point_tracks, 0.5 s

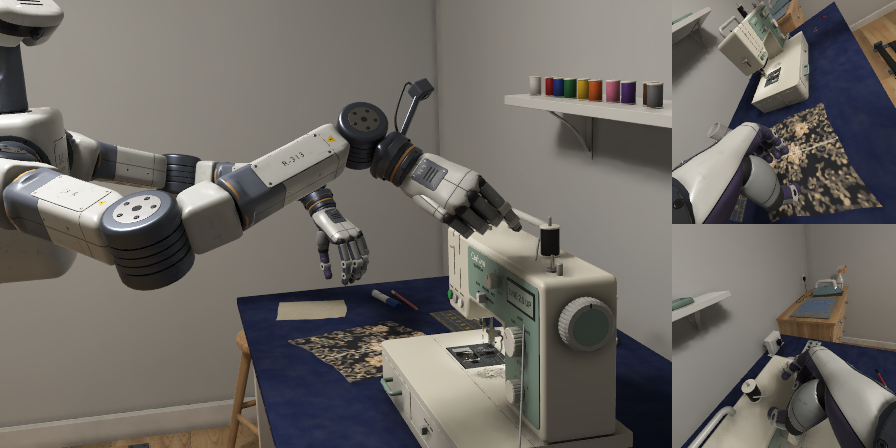R 221 -6 1159, 72 56 41, 39 17 -91, 28, tips 15 17 124, 15 76 125, 6 44 74, -10 40 66, -22 39 59. L 4 106 1770, 5 98 19, -64 -11 76, 44, tips 15 -17 124, 21 -76 125, 4 -77 125, -12 -77 122, -27 -79 109. Base. Camera 1342, -5 -98 -20
0: (439.6, 166.5, 1.110)
1: (489.6, 216.0, 1.180)
2: (509.4, 221.7, 1.137)
3: (0.015, 0.017, 0.124)
4: (0.015, 0.076, 0.125)
5: (0.006, 0.044, 0.074)
6: (-0.010, 0.040, 0.066)
7: (-0.022, 0.039, 0.059)
10: (333.6, 217.1, 1.748)
11: (327.0, 271.9, 1.795)
12: (346.8, 276.8, 1.746)
13: (0.015, -0.017, 0.124)
14: (0.021, -0.076, 0.125)
15: (0.004, -0.077, 0.125)
16: (-0.012, -0.077, 0.122)
17: (-0.027, -0.079, 0.109)
base: (0.000, 0.000, 0.000)

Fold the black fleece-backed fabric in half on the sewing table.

0: (439.4, 167.6, 1.109)
1: (489.2, 216.9, 1.180)
2: (509.7, 222.8, 1.136)
3: (0.014, 0.017, 0.124)
4: (0.015, 0.077, 0.125)
6: (-0.010, 0.040, 0.065)
7: (-0.021, 0.039, 0.060)
10: (337.4, 247.7, 1.800)
11: (334.3, 299.5, 1.852)
12: (347.8, 306.4, 1.794)
14: (0.021, -0.077, 0.126)
